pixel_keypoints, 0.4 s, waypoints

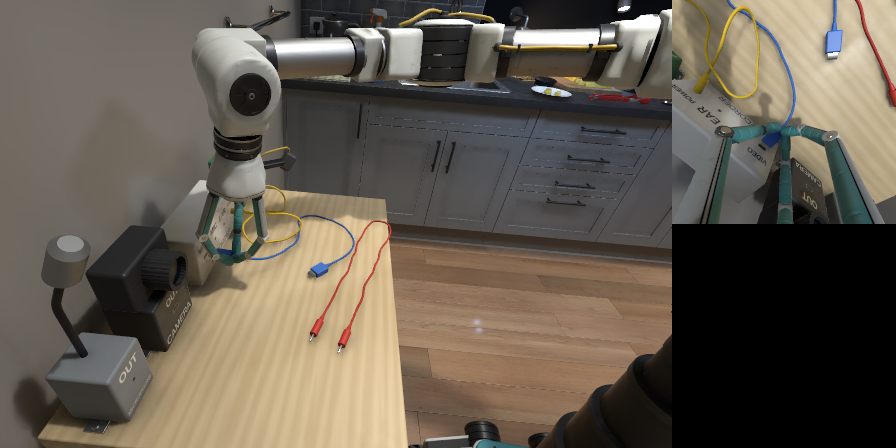R -169 54 583, -20 75 64, 13 66 -74, 3, tips 0 -12 200, -1 1 198, -7 7 199. Camera 445, 6 -81 -58

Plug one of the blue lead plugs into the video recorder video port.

R398468497396543497395555504t500509497i494495497m506494497
